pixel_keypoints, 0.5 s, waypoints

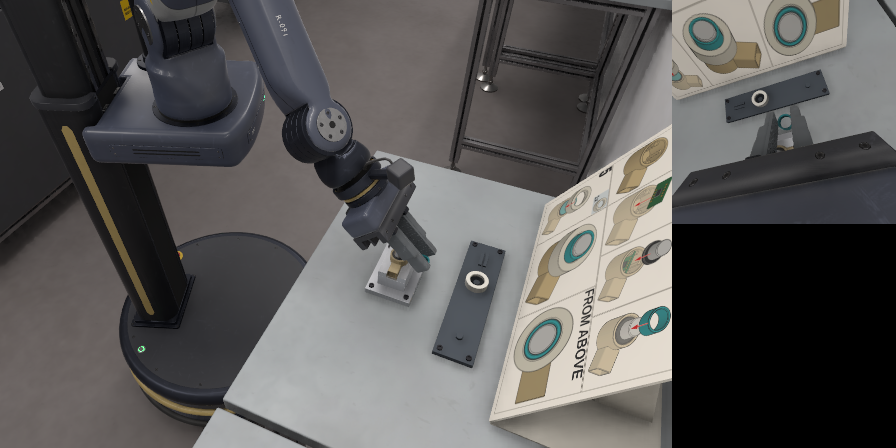R 118 43 709, 63 70 32, -41 66 -63, 19. Camera 633, -1 -69 -72

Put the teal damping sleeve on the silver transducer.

R512427544568508540561531546
